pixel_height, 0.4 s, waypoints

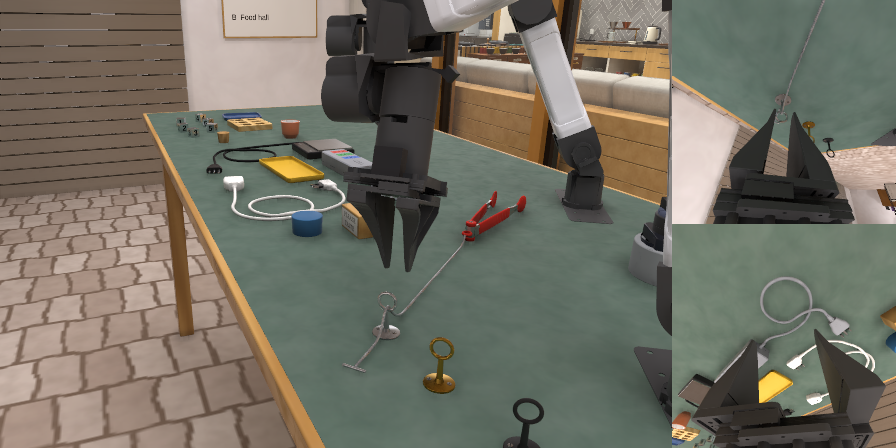R 123 206 1067, 1 100 0, -19 0 -98, 75. L 70 249 577, -13 95 -30, 92 0 -40, 21. Camera 320, 0 34 94, 100 -1 0

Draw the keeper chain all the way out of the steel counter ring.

L402295026
